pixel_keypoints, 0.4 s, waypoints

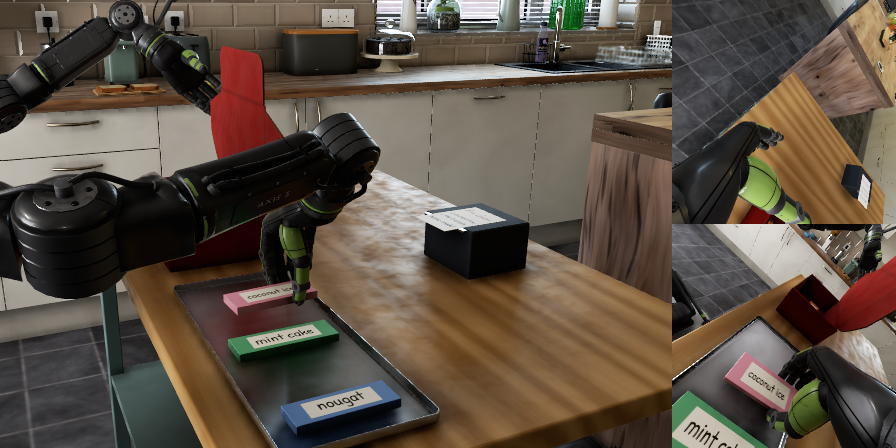R -62 79 914, -1 95 31, -52 -27 81, 42, tips 15 18 124, 21 75 125, 4 75 125, -13 74 122, -28 71 109. L -229 -268 1384, 68 52 -52, -36 -39 -85, 96, tips 15 12 123, 21 -106 124, 4 -106 125, -13 -107 122, -28 -104 102. Base. Camera 403, 1 -95 -31

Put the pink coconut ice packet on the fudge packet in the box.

R416392544418532547418515538t500512498i500494499m500497499r500498500l500500500 L347256500 B500500500
